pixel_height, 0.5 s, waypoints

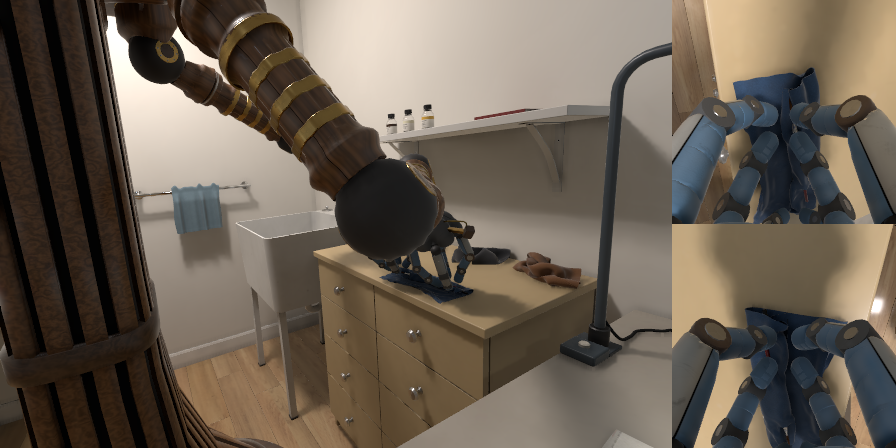R 254 302 797, 30 95 13, -92 25 29, 27, tips 0 -23 179, 23 0 178, 0 24 179, -23 0 178. L 155 301 935, 30 93 21, 21 -28 94, 24, tips 0 22 179, 21 0 179, 0 -21 179, -21 0 179. Base. Camera 494, -1 18 98, 100 7 0

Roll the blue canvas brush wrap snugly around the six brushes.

R447283176500500500499t500500499i500500500m500500500r500500500 L396269176500500500499t500500501i501500500m500500500r500500500
